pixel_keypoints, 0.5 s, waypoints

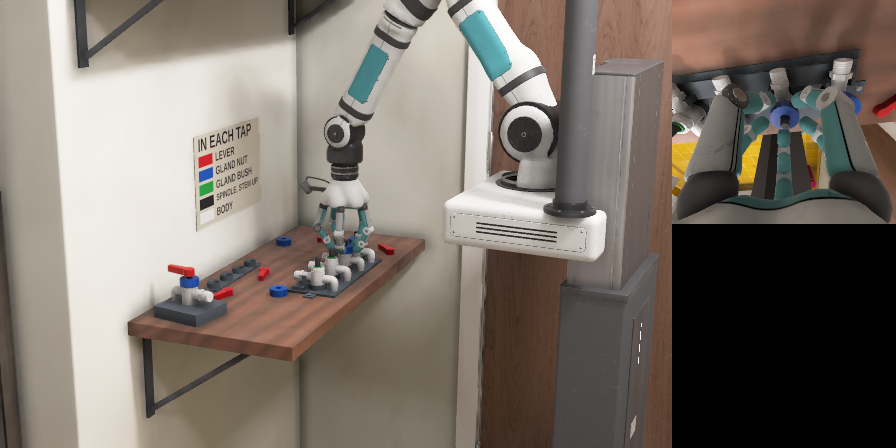R 19 45 2222, 0 97 26, 99 -3 10, 42, tips 0 -29 146, 27 -9 146, 17 23 146, -17 23 146, -27 -9 146. Base. Camera 666, 0 -97 -25

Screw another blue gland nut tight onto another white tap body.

R508450500502535487514523512t500498500i502499500m501501501r499501500l497500501 B500500500
